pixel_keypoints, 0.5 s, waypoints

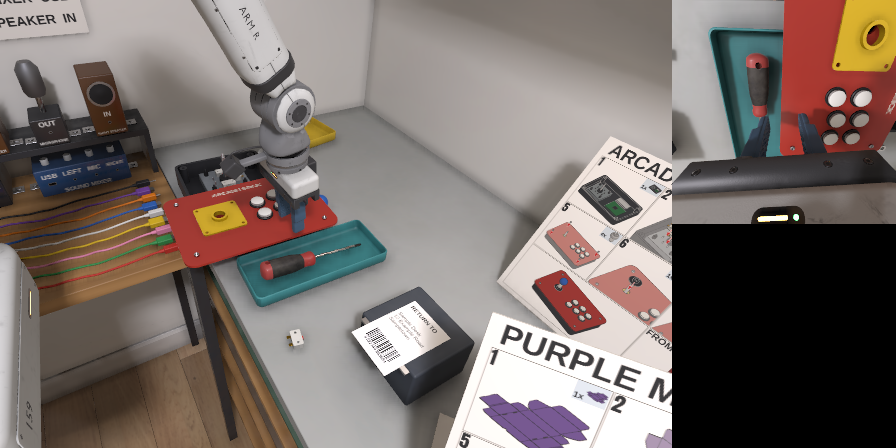R -79 -12 732, -3 69 72, -58 -60 55, 36. Base. Camera 554, 6 -77 -63

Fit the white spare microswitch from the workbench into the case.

R461533278466646280457606300 B500500500
